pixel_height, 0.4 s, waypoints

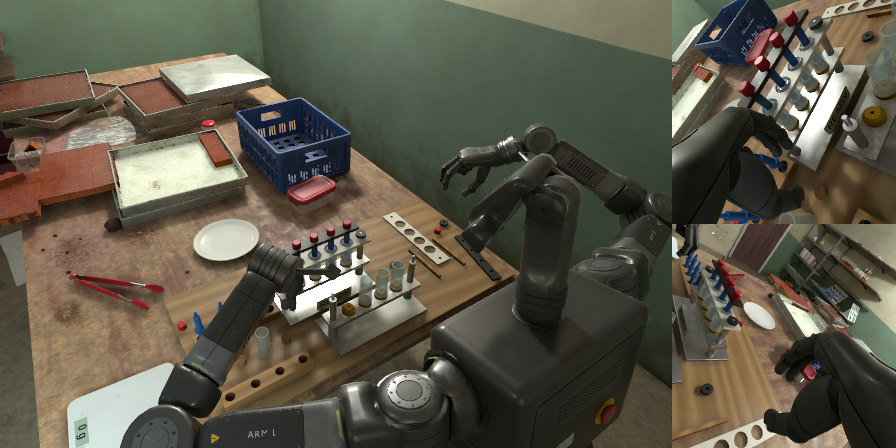R 315 616 930, -34 94 6, -92 -34 17, 40, tips 14 20 124, 24 75 126, 6 75 125, -10 40 66, -21 39 59. L -88 711 642, 0 100 3, -3 3 -100, 41, tips 15 -19 124, 24 -75 125, 6 -75 125, -10 -40 66, -21 -39 59. Base. Camera 886, 0 62 78, 100 -1 0

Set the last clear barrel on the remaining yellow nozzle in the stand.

R455187270500500500501t500500500i500499500m500500500r500500500l500500500 L263320121501501500501t500500500i500500500m500500500r500500500l500500500 B500500500
